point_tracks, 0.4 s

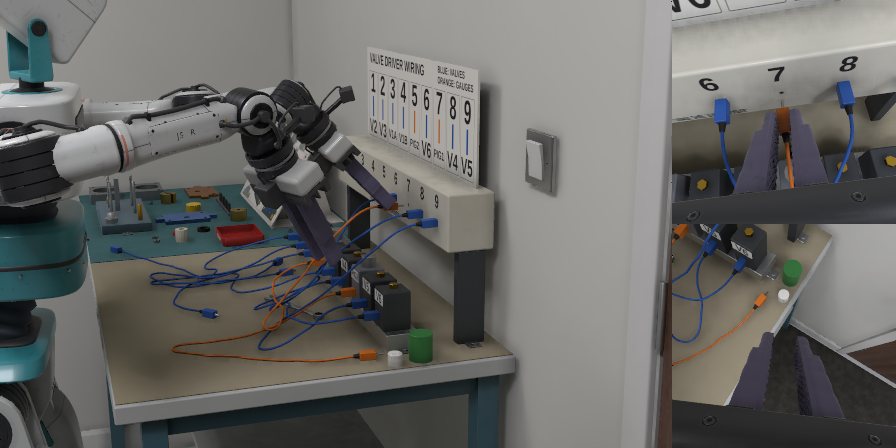R -15 42 1499, 40 75 52, 64 18 -75, 23. L 90 -44 1833, 67 65 36, 28 23 -93, 13. Base. Camera 626, -2 -97 -24
0: (291.1, 189.4, 1.436)
1: (316.0, 248.5, 1.515)
2: (334.2, 254.1, 1.483)
10: (340.1, 154.6, 1.790)
11: (387.1, 200.6, 1.818)
12: (381.3, 196.9, 1.848)
base: (0.000, 0.000, 0.000)

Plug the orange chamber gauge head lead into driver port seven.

0: (291.0, 189.3, 1.436)
1: (316.0, 248.4, 1.515)
2: (334.2, 254.1, 1.483)
10: (341.9, 157.7, 1.790)
11: (390.1, 200.0, 1.825)
12: (386.4, 197.7, 1.843)
